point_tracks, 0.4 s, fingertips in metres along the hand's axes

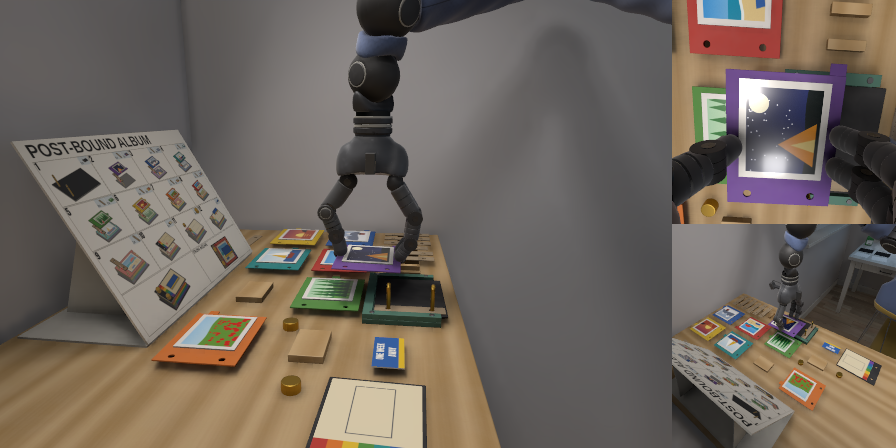R 55 36 745, 0 97 23, 99 4 -13, 75, tips 0 -49 176, 15 49 178, -15 49 178. Base. Camera 295, -1 -97 -23
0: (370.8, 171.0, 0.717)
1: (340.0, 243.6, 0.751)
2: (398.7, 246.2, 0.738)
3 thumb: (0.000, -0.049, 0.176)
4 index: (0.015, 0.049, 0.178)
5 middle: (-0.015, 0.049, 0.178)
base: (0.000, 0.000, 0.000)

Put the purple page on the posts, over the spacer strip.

0: (408.7, 173.7, 0.716)
1: (381.6, 246.9, 0.749)
2: (431.8, 248.5, 0.738)
3 thumb: (0.000, -0.039, 0.175)
4 index: (0.015, 0.043, 0.177)
5 middle: (-0.015, 0.040, 0.176)
base: (0.000, 0.000, -0.001)
